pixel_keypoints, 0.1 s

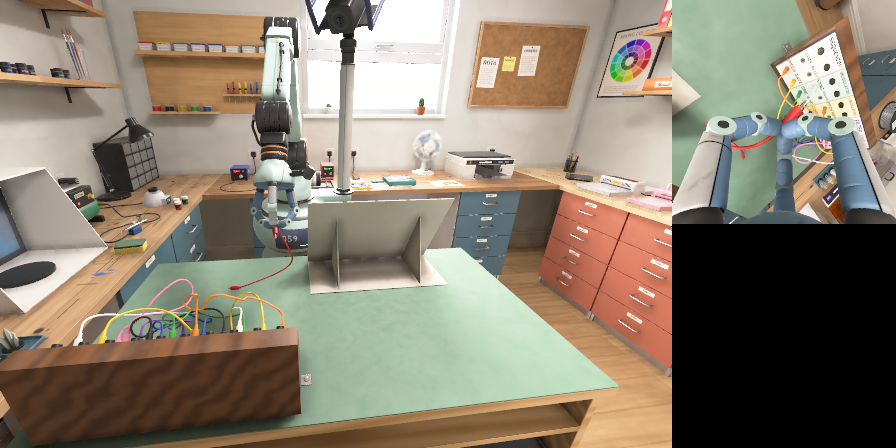R -137 9 671, 2 100 -7, -81 -3 -59, 1, tips 0 -10 133, 6 2 131, -7 5 134. Base. Camera 1339, 1 -93 -38

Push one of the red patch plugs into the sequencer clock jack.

R439428502441508497436508503t500506496i496499498m508495494
